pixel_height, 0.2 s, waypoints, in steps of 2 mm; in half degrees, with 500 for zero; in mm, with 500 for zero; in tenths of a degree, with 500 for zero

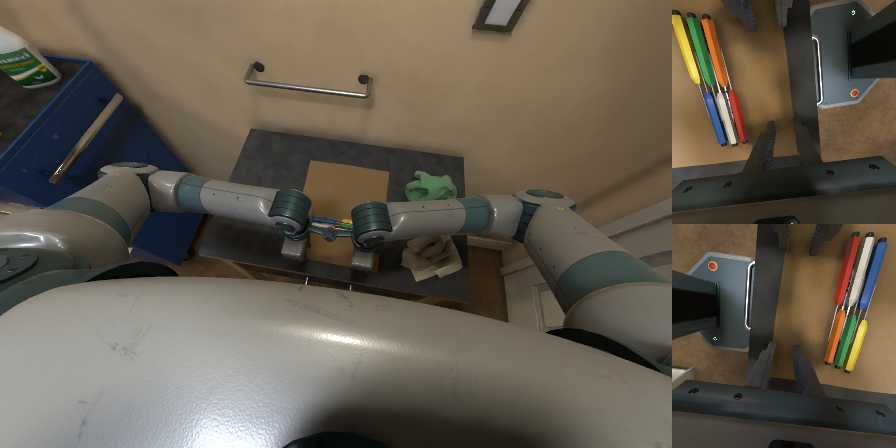R 67 699 202, -1 100 0, 18 0 98, 30. L -91 699 229, 0 100 0, -18 0 -98, 30. Base. Camera 1472, 0 91 41, 100 0 0

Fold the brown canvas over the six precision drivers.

R358258386501500500490 L304249386500500500490 B500500500
